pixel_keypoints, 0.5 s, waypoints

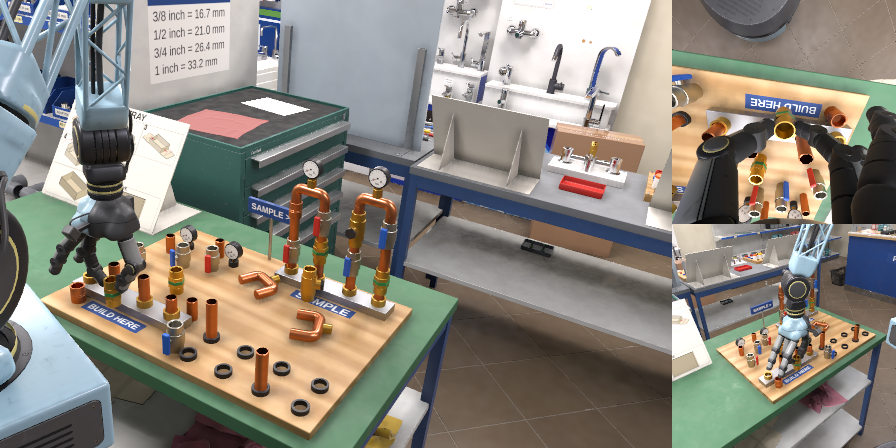R -430 105 1133, -10 90 42, -91 -25 32, 21, tips 0 -23 175, 30 111 167, 0 22 177, -30 110 169. Base. Camera 718, 9 -90 -42

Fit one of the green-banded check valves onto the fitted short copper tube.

R309442460317534466304530458t500525488i500485508m500459478r500495503 B500500500
